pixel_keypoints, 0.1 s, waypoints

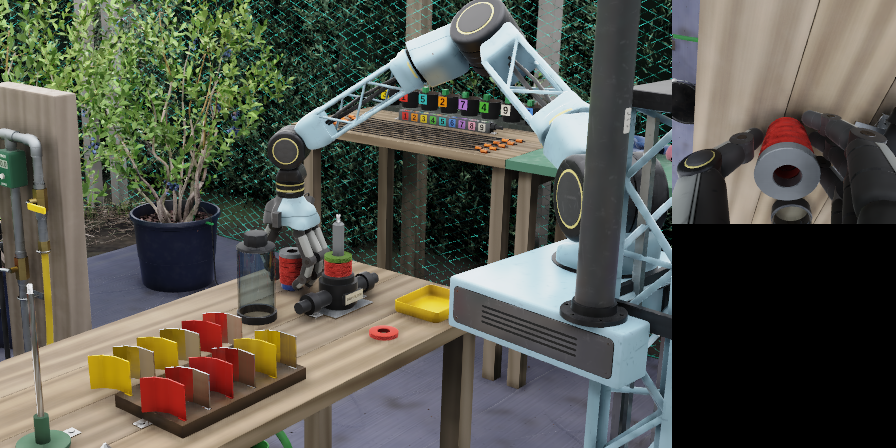R -96 107 2148, 0 96 28, 89 13 -44, 60, tips 0 -40 176, 30 32 178, 0 44 179, -30 31 177. Camera 745, 0 -96 -28

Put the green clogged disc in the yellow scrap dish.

R454492500435566502475577498t500490500i500515500m500509499r500516500
